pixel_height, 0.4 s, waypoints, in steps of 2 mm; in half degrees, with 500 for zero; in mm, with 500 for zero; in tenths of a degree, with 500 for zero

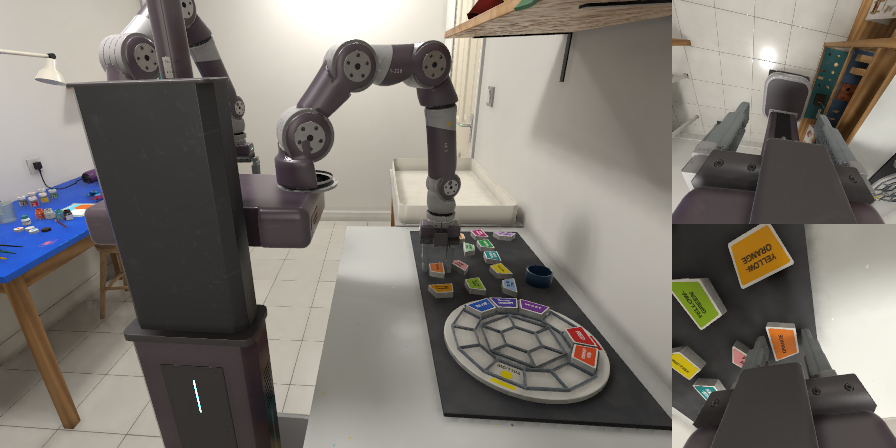R 246 492 880, 0 100 0, -99 0 16, 49. L -298 319 1101, 0 100 0, 99 0 -11, 94. Base. Camera 1342, -1 38 92, 100 4 0

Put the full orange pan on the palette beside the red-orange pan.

R436265425500500500479 L240184511 B500500500
